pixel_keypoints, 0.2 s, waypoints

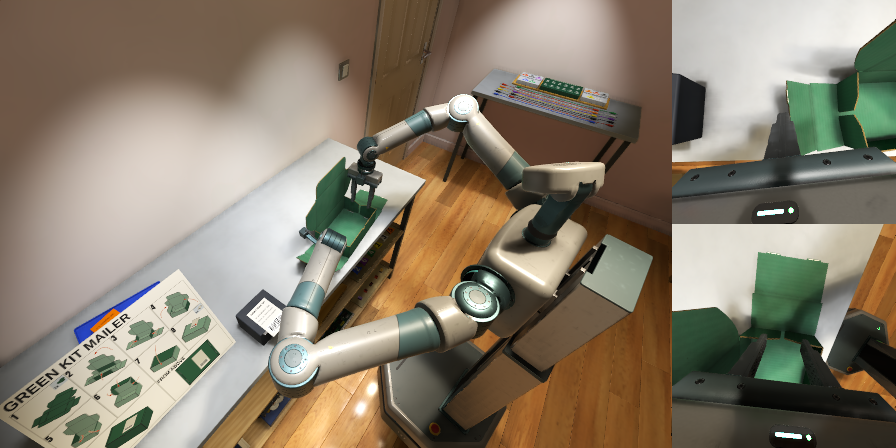R 106 -94 1334, -5 68 73, 86 40 -31, 63. L -86 154 1112, -28 39 88, 46 -75 48, 0. Base. Camera 1845, 4 -68 -73

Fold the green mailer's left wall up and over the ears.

R527436510514463510534476507 L487526484481537489478544491 B500500500
